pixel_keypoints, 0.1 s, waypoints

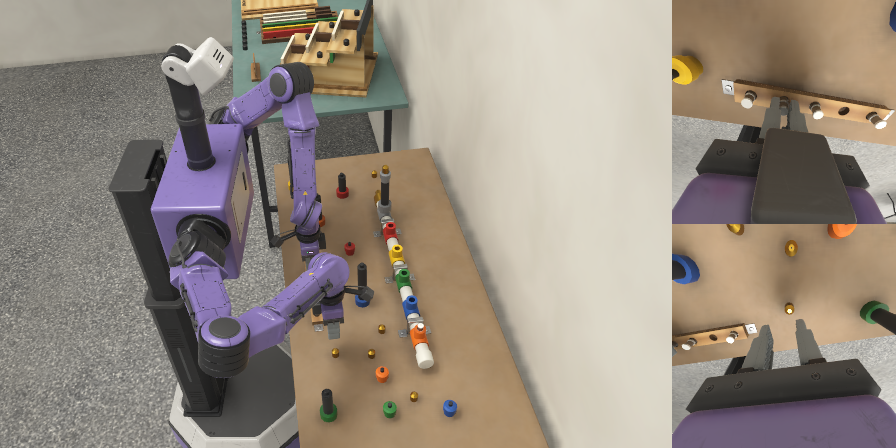R -8 257 1533, 4 72 69, 13 68 -72, 34. L -71 121 1764, 4 72 69, 13 68 -72, 14. Base. Camera 2146, -4 -72 -69

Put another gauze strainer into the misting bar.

R494606499 L471509492475559494474549491 B500500499
